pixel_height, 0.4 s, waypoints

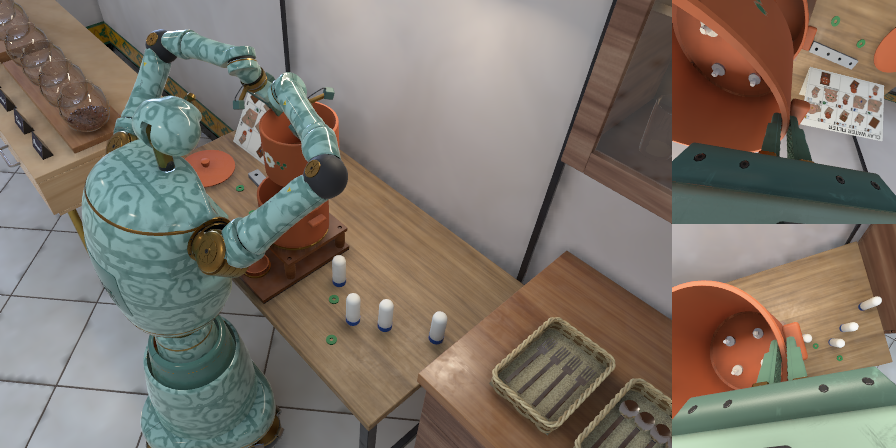R -49 933 1203, 36 90 23, 59 -3 -81, 10. L -184 938 1367, 32 91 27, -67 2 74, 10. Base. Camera 1429, -1 72 70, 100 1 0

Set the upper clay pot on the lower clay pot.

R308157451502496502490 L266124451501503501490 B500500500
